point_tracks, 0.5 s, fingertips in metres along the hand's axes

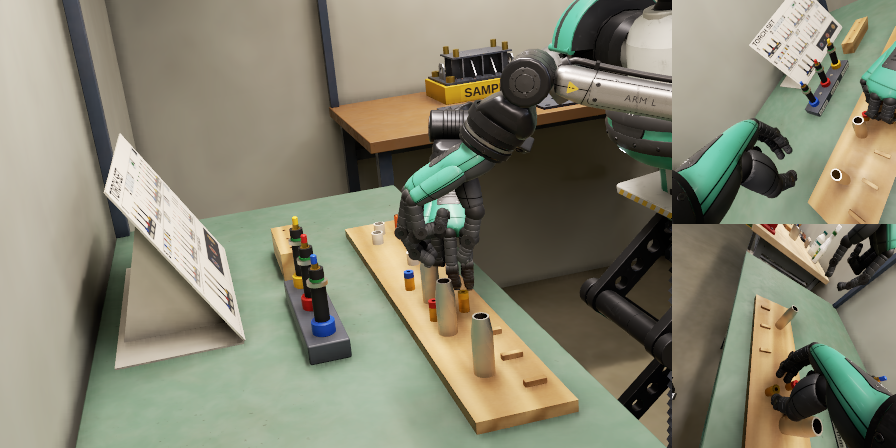R 185 74 1153, 13 94 32, -27 35 -90, 23, tips 15 28 125, 24 66 125, 6 66 126, -10 40 66, -21 39 60. L 125 32 913, 13 94 32, 94 -1 -34, 23, tips 15 -27 124, 24 -66 126, 7 -65 126, -10 -40 66, -21 -39 59. Base. Camera 519, -12 -94 -32
0: (456.6, 195.2, 1.114)
1: (465.3, 268.2, 1.172)
2: (461.4, 280.4, 1.134)
3 thumb: (0.015, 0.028, 0.125)
4 index: (0.024, 0.066, 0.125)
5 middle: (0.006, 0.066, 0.126)
6 ring: (-0.010, 0.040, 0.066)
7 little: (-0.021, 0.039, 0.060)
10: (435.4, 149.2, 0.875)
11: (463.5, 251.0, 0.906)
12: (426.0, 251.1, 0.920)
13 thumb: (0.015, -0.027, 0.124)
14 index: (0.024, -0.066, 0.126)
15 middle: (0.007, -0.065, 0.126)
16 ring: (-0.010, -0.040, 0.066)
17 little: (-0.021, -0.039, 0.059)
base: (0.000, 0.000, 0.000)

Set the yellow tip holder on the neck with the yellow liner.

0: (455.2, 213.6, 1.123)
1: (463.2, 286.9, 1.176)
2: (460.6, 296.0, 1.148)
3 thumb: (0.016, 0.038, 0.122)
4 index: (0.023, 0.062, 0.124)
5 middle: (0.006, 0.061, 0.124)
6 ring: (-0.010, 0.040, 0.065)
7 little: (-0.021, 0.039, 0.059)
10: (435.4, 149.1, 0.875)
11: (463.5, 250.9, 0.906)
12: (426.0, 251.0, 0.920)
17 little: (-0.021, -0.040, 0.058)
